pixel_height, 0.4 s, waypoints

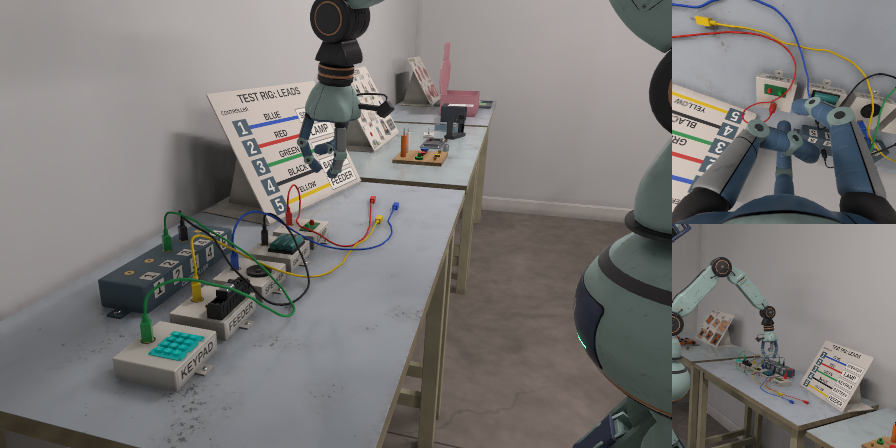R -13 218 940, -8 99 15, -63 7 -77, 29, tips 0 29 102, 17 9 146, -17 10 147. Base. Camera 378, 0 33 94, 100 0 0

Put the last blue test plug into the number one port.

R369166130532483473499t500500500i500499500m500500500 B500500500
